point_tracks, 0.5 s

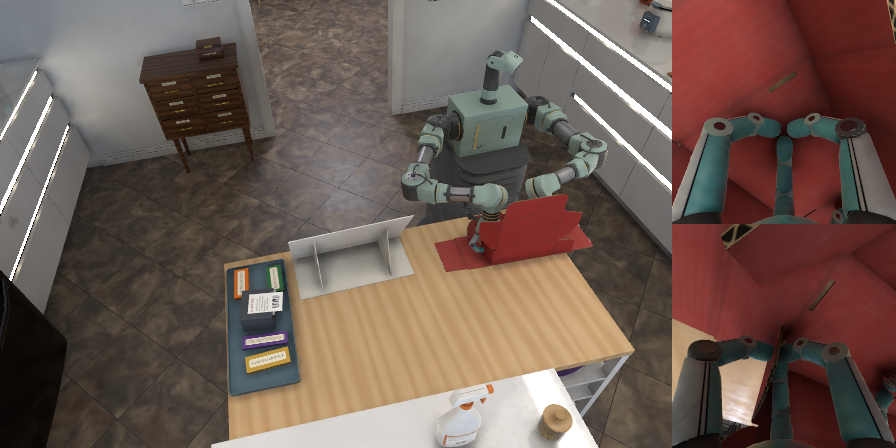R 554 100 1716, 10 82 56, 99 -15 5, 4, tips 0 -20 130, 5 -2 132, -4 -3 132. L 729 74 1748, 11 84 53, 12 52 -85, 10, tips 0 13 132, 11 -6 133, -12 -6 133. Base. Camera 1370, -8 -69 -72
0: (488.9, 223.4, 1.649)
1: (482.9, 250.8, 1.715)
2: (489.3, 249.7, 1.717)
3: (0.000, -0.020, 0.130)
4: (0.005, -0.002, 0.132)
5: (-0.004, -0.003, 0.132)
10: (533.9, 215.6, 1.684)
11: (532.1, 245.2, 1.735)
12: (528.2, 240.7, 1.761)
13: (0.000, 0.013, 0.132)
14: (0.011, -0.006, 0.133)
15: (-0.012, -0.006, 0.133)
base: (0.000, 0.000, 0.000)

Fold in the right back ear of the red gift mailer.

0: (487.1, 229.3, 1.675)
1: (479.4, 256.4, 1.741)
2: (489.5, 254.7, 1.743)
3: (0.000, -0.005, 0.122)
4: (-0.021, -0.012, 0.108)
5: (0.021, -0.012, 0.109)
10: (533.3, 218.9, 1.694)
11: (532.2, 249.1, 1.740)
12: (526.9, 242.8, 1.775)
14: (0.020, -0.010, 0.140)
15: (-0.017, -0.013, 0.138)
